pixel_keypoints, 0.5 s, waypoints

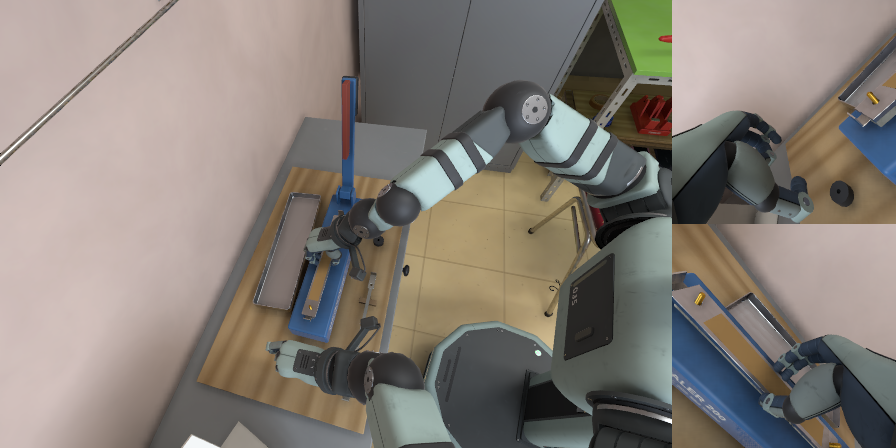R -24 81 719, 9 55 83, -96 -17 21, 25, tips 13 21 104, 20 58 105, 5 58 105, -8 34 52. L -78 245 597, -23 42 88, 94 32 10, 29, tips 13 -10 91, 13 -68 91, 5 -37 62, -8 -34 55. Base. Camera 734, -9 -54 -83

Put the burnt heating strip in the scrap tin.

R480506488494552492482548487t502519495i499490498m500490497r500501497 L466689500464699499449692502t501487499i501511500m500500500r500500500 B500500500
